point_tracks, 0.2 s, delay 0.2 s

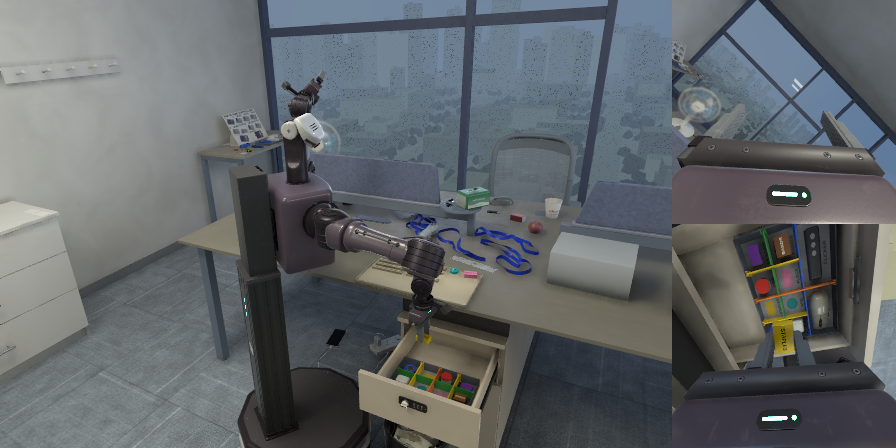R 295 376 1567, 9 90 43, -62 38 -68, 27. L -91 -564 1864, 19 -64 74, 63 -50 -59, 110. Base. Camera 1179, -5 -92 -38
0: (422.0, 304.9, 1.515)
1: (425.7, 330.4, 1.583)
2: (418.8, 338.1, 1.550)
10: (305.3, 95.8, 1.775)
11: (322.4, 71.6, 1.826)
12: (302.9, 93.5, 1.903)
base: (0.000, 0.000, 0.000)

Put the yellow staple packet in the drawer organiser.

0: (423.7, 326.0, 1.562)
1: (426.8, 349.2, 1.632)
2: (421.6, 357.2, 1.600)
10: (305.2, 95.9, 1.775)
11: (322.3, 71.6, 1.826)
12: (302.9, 93.6, 1.903)
